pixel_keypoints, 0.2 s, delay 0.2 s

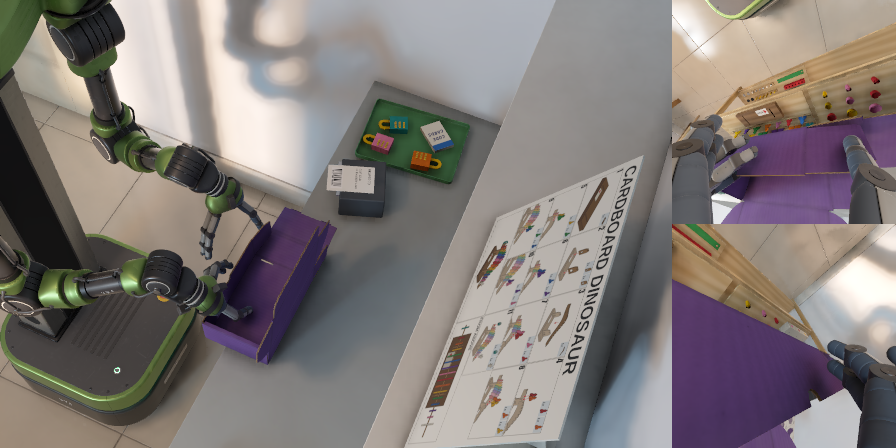R -228 149 1846, 41 -5 91, -49 -85 18, 92, tips 0 -54 145, 12 55 147, -12 55 147. L -238 33 1888, 12 82 56, 81 -40 42, 126, tips 0 75 146, 12 -74 147, -12 -74 147. Base. Camera 2471, 4 -52 -85

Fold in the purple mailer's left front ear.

R373611504412636506387563504t500486498i500500500m500500500 L412461494439521492381538489t500500500i500500500m500500500 B500500500
